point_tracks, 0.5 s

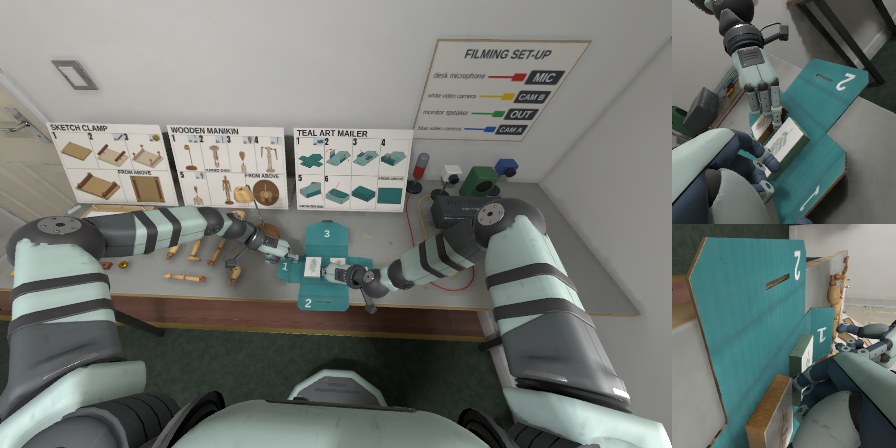R 2 151 723, 1 -2 100, -100 -4 1, 49, tips 7 -3 104, 9 81 105, 5 36 62, -8 34 54. L -164 124 708, 9 63 77, -100 3 9, 30, tips 13 -10 91, 13 -68 91, 5 -37 62, -8 -34 56. Base. Camera 665, 0 -63 -78
0: (335.2, 279.7, 0.603)
1: (346.3, 270.1, 0.722)
2: (325.0, 269.3, 0.723)
3: (0.007, -0.003, 0.104)
4: (0.009, 0.081, 0.105)
5: (0.005, 0.036, 0.062)
6: (-0.008, 0.034, 0.054)
10: (271.3, 240.3, 0.616)
11: (275.4, 262.2, 0.710)
12: (290.7, 262.0, 0.706)
13: (0.013, -0.010, 0.091)
14: (0.013, -0.068, 0.091)
15: (0.005, -0.037, 0.062)
16: (-0.008, -0.034, 0.056)
base: (0.000, 0.000, 0.000)

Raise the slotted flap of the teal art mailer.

0: (335.4, 280.3, 0.609)
1: (346.5, 270.9, 0.728)
2: (325.7, 270.2, 0.729)
3: (0.013, -0.002, 0.105)
4: (0.012, 0.080, 0.106)
10: (273.2, 239.0, 0.633)
11: (276.5, 261.2, 0.727)
12: (294.5, 259.0, 0.724)
13: (0.013, -0.003, 0.098)
14: (0.013, -0.074, 0.099)
